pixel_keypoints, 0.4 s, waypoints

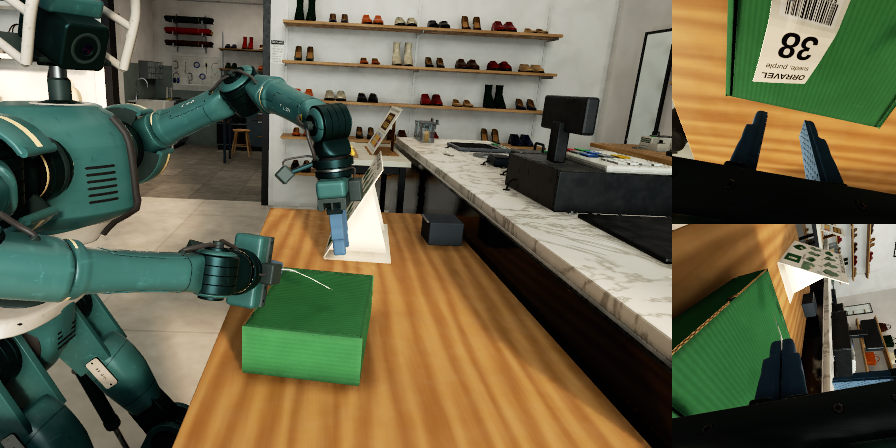R -106 77 899, 28 5 96, 14 -99 1, 0. L 9 35 901, 10 96 25, 13 -26 96, 35. Base. Camera 484, 5 -96 -26

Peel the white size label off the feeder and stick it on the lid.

R414620501444612502445590500 L494453507503547504499560510 B500500500
